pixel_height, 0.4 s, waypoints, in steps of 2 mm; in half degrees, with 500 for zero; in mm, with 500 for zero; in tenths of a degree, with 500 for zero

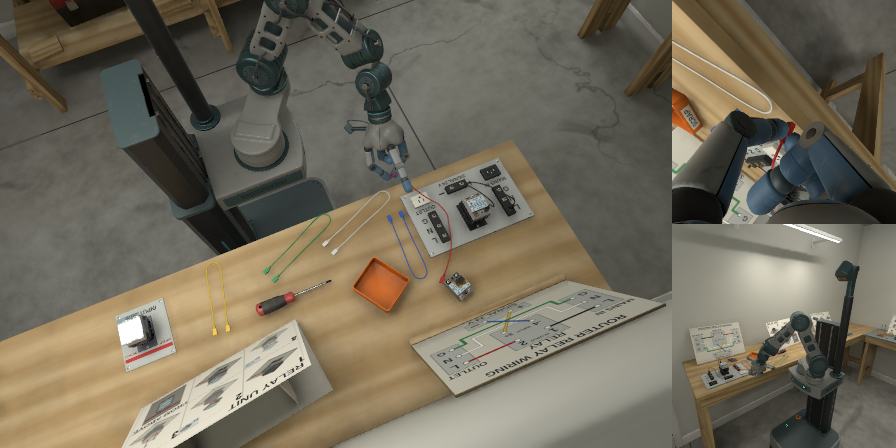R 65 1097 591, 15 83 -54, 93 7 36, 1, tips 0 -7 156, -23 0 98, 0 12 155, -126 0 135. Base. Camera 1996, -7 92 38, 100 7 0

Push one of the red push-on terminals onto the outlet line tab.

R394181474514455506499t500512492i500500500m500488494r500500500 B500500500
